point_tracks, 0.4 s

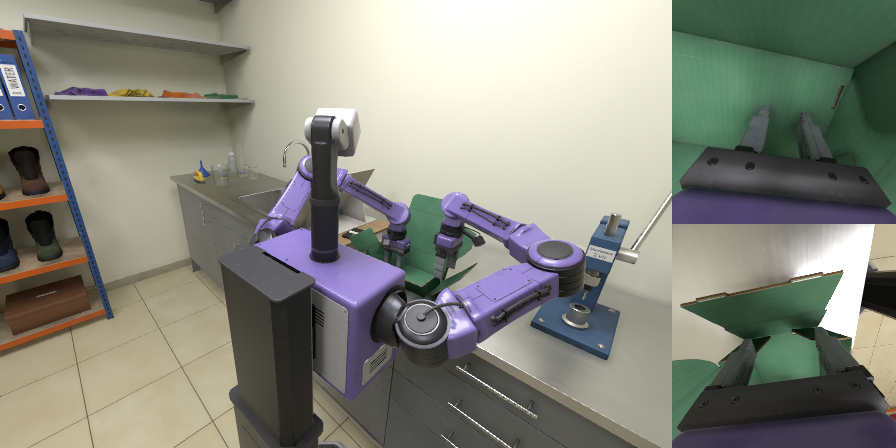R 350 145 964, -4 93 36, -68 24 -69, 82. L 214 160 1119, -2 93 38, -73 -27 63, 40. Base. Camera 579, 2 -93 -37
0: (450.4, 233.7, 0.921)
1: (450.4, 262.9, 0.999)
2: (436.7, 273.7, 0.929)
10: (395.3, 236.7, 1.074)
11: (385.6, 263.0, 1.138)
12: (399.4, 268.8, 1.101)
base: (0.000, 0.000, 0.000)

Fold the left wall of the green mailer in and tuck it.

0: (447.3, 235.5, 0.931)
1: (447.9, 264.4, 1.008)
2: (434.0, 275.2, 0.937)
10: (395.0, 237.5, 1.078)
11: (385.3, 263.7, 1.142)
12: (399.0, 269.5, 1.104)
